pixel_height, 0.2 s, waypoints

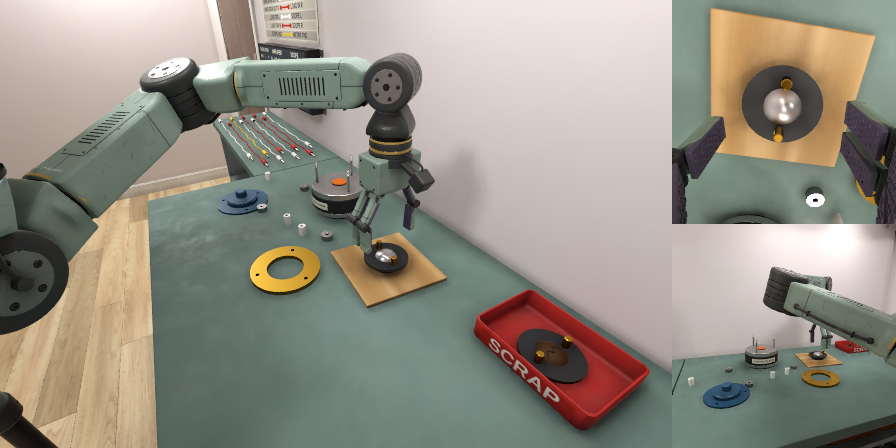R 76 324 474, 0 100 0, -86 0 -52, 93. Base. Camera 403, -2 54 84, 100 4 0

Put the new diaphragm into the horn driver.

R385231081500500501500 B500500500
